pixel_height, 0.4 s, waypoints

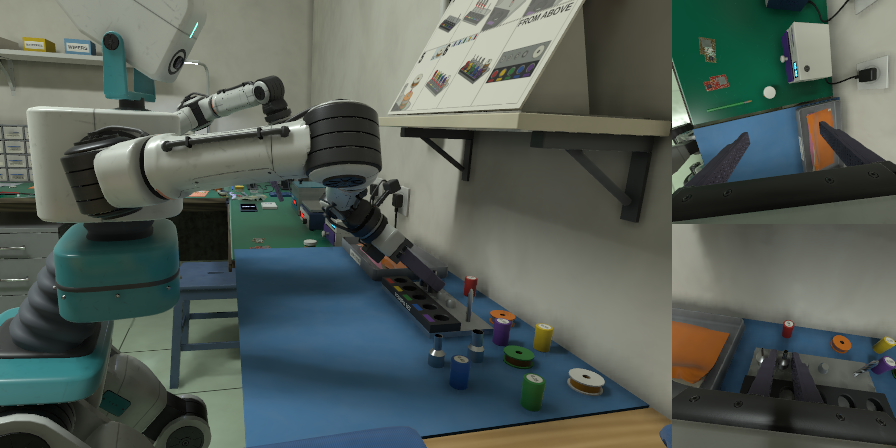R 206 292 835, 75 64 18, 23 0 -97, 27. L -76 157 1154, 36 93 8, 90 -37 21, 128. Base. Camera 326, 1 21 98, 100 -4 0

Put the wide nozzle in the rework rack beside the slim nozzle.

R419263072500500500500 L304186169 B500500500
